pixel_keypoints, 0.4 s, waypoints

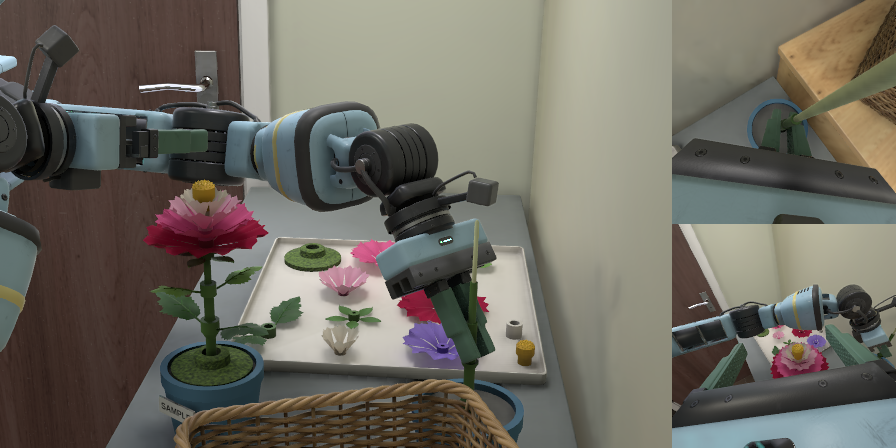R -183 -85 987, 56 -9 83, 83 10 -55, 110. L 138 122 1000, 38 91 -19, -79 21 -57, 10. Camera 619, 0 -94 -35

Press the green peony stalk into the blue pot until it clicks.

R219373500 L589531504627699506645689503
